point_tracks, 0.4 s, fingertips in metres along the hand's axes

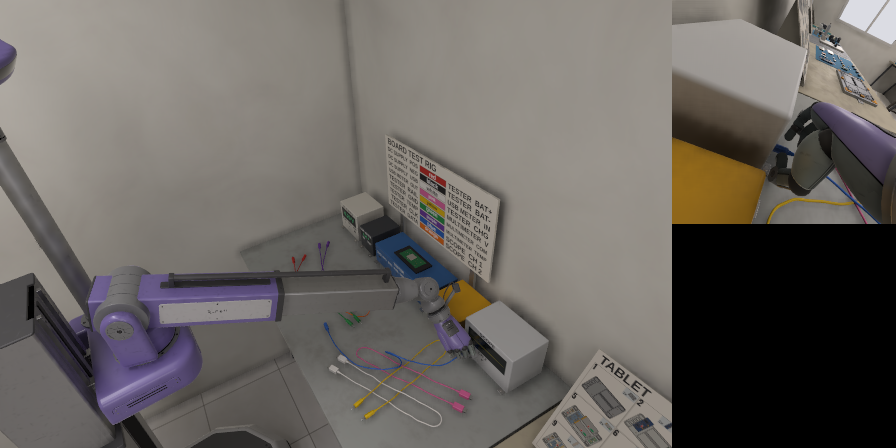R 382 373 1244, 39 69 61, 35 50 -79, 6, tips 17 30 104, 18 67 105, 7 34 80, -9 30 76, -18 31 67. Base. Camera 1098, -12 -81 -57
0: (456.0, 327.7, 1.170)
1: (462.2, 346.3, 1.254)
2: (467.4, 352.8, 1.234)
3 thumb: (0.017, 0.030, 0.104)
4 index: (0.018, 0.067, 0.105)
5 middle: (0.007, 0.034, 0.080)
6 ring: (-0.009, 0.030, 0.076)
7 little: (-0.018, 0.031, 0.067)
base: (0.000, 0.000, 0.000)

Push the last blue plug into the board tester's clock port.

0: (435.7, 329.8, 1.123)
1: (440.1, 347.2, 1.213)
2: (447.1, 352.7, 1.195)
3 thumb: (0.017, 0.029, 0.105)
4 index: (0.018, 0.065, 0.105)
5 middle: (0.006, 0.036, 0.085)
6 ring: (-0.008, 0.031, 0.077)
7 little: (-0.018, 0.032, 0.069)
